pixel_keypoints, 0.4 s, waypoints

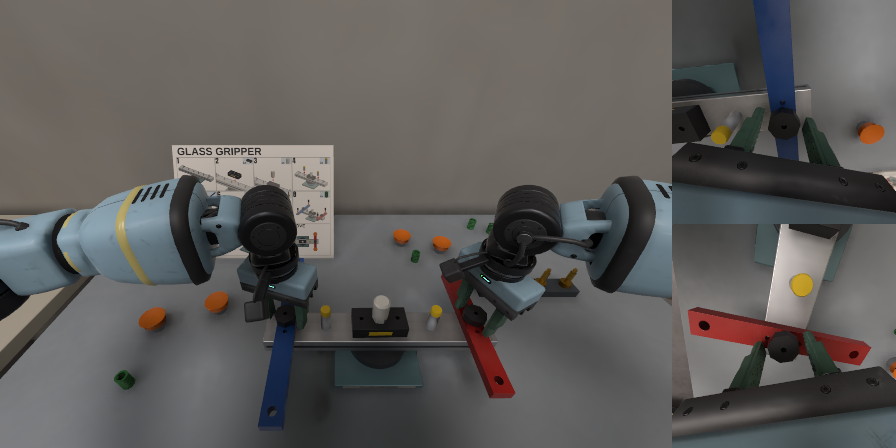R 243 159 478, 0 79 61, -43 -55 71, 51. L -88 160 478, 0 79 61, -95 -19 26, 51. Base. Camera 536, 0 -79 -61

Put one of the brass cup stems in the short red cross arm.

R667549473659649476625601478 L437550471428617475466633476 B500500500
